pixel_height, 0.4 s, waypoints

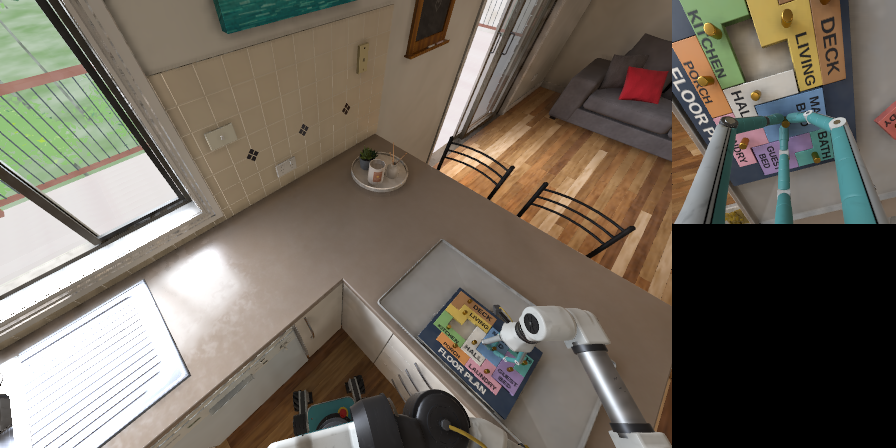R 513 923 182, 5 100 1, 100 -5 -7, 7, tips 0 -7 199, 8 7 199, -11 6 199. Base. Camera 961, 0 80 60, 100 1 0

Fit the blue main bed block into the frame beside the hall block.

R492347040500500500493t500500500i501500501m500500500 B500500500
